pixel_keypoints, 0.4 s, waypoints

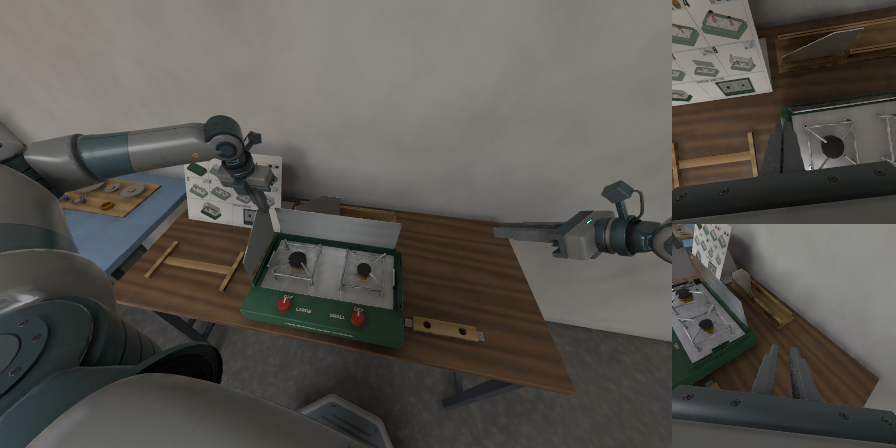R 413 15 564, -40 -2 92, 85 -38 36, 20. L -220 -49 700, 5 50 86, 98 13 -13, 1. Base. Head 23 46. Camera 708, 0 -69 -72

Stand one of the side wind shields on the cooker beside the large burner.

R730512500 L416447525432483522428482520 B500500500 E500500
